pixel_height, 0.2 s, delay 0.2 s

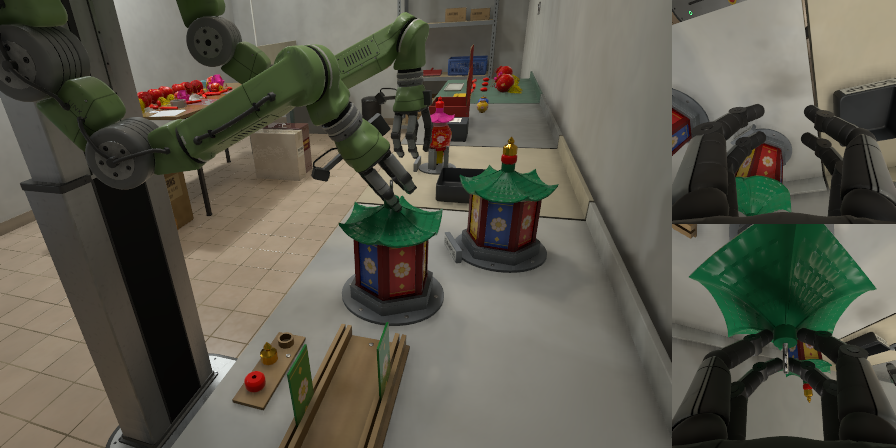R 90 275 678, 54 82 17, -28 -1 96, 26, tips 18 -19 147, 18 23 147, -18 7 143, -18 -8 143. L 170 292 1004, 6 100 -4, 56 0 83, 44, tips 18 30 147, 18 -30 146, -18 -30 147, -18 30 147. Base. Camera 473, -3 43 90, 100 6 0

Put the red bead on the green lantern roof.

R397192199500500500515t500491500i500506500m500519503r500482503 L413148181500500500501i500500500m500500499r500500500 B500500500
